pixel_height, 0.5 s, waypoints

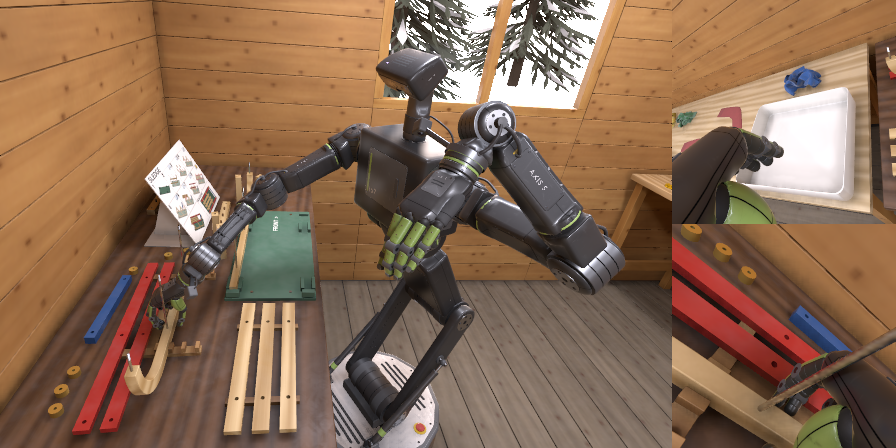R -391 797 835, 0 100 1, -99 0 -13, 32, tips 15 23 124, 24 71 125, 7 70 125, -10 40 66, -21 39 60. L 144 344 544, -1 100 0, 76 1 65, 96, tips 15 12 123, 21 -106 124, 4 -106 125, -13 -107 122, -28 -104 102. Base. Camera 831, 4 48 87, 100 -7 0

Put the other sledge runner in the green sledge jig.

R169325030499499501494t500505500i500495500m500495500r500500500l500500500 L409252488 B500500500
